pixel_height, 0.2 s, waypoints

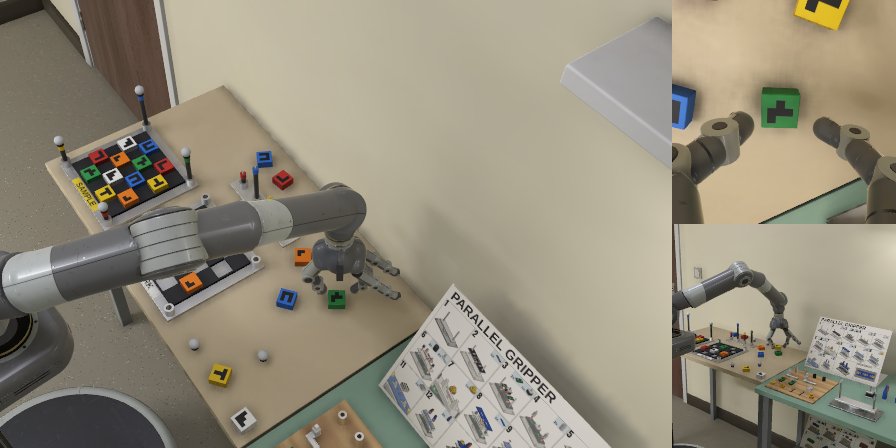R 79 1413 909, 5 100 0, 100 -5 2, 50, tips 0 -38 176, 30 125 157, 0 36 178, -30 122 159. Base. Camera 1476, 4 79 61, 100 -5 0

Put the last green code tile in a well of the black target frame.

R337288054500501500501t500500500i500500500m500501500r500504496 B500500500
